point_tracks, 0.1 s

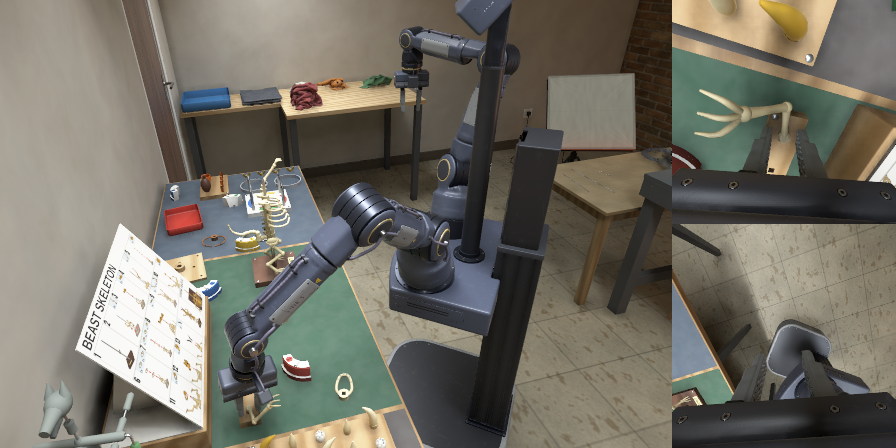R 259 -406 1549, 5 86 52, 100 -5 -2, 40. L -186 391 953, -8 83 55, -90 17 -39, 27. Base. Camera 849, -5 -86 -51
0: (410.7, 70.7, 1.487)
1: (400.7, 106.8, 1.549)
2: (418.1, 105.9, 1.548)
10: (246.6, 369.3, 0.887)
11: (237.2, 409.3, 0.944)
12: (258.7, 402.0, 0.963)
base: (0.000, 0.000, 0.000)

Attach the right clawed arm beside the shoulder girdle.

0: (410.8, 70.7, 1.487)
1: (400.7, 106.8, 1.549)
2: (418.1, 105.9, 1.548)
10: (246.9, 369.4, 0.887)
11: (243.7, 407.2, 0.949)
12: (252.9, 404.1, 0.957)
